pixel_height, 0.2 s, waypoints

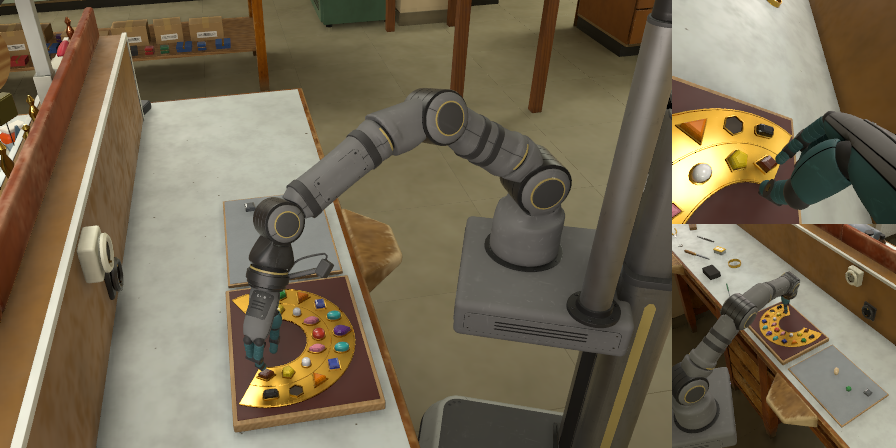R -126 761 736, 4 100 8, -42 9 -90, 12, tips 13 22 105, 13 57 106, 6 37 60. Base. Camera 808, -1 57 82, 100 3 0

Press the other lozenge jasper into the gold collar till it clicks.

R267354047501500500501t500500500i500500500m499500502 B500500500
